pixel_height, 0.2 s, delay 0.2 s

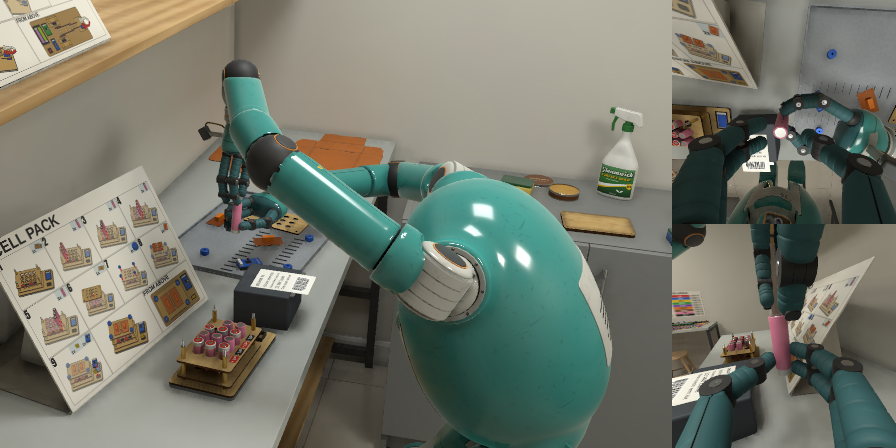R -162 716 1561, -49 0 -87, -87 -1 49, 13, tips 0 -17 146, 12 13 147, -12 14 147. L -164 649 1560, -2 100 -8, 29 8 95, 37, tips 0 28 146, 12 -26 147, -12 -26 146. Base. Camera 858, 2 41 91, 100 -6 0

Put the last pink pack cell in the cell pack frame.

R237222142500500500487t500511496i500493497m500489496 L237194206500500500490t500496500i500504500m500504500 B500500500
